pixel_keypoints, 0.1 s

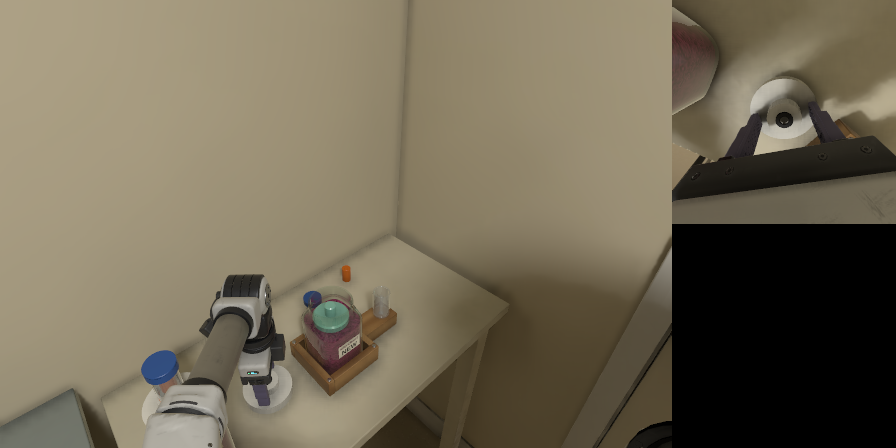R -131 294 741, 4 82 57, -3 -57 82, 66. Camera 688, -4 -83 -56

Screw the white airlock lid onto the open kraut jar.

R420670500428749523431716479
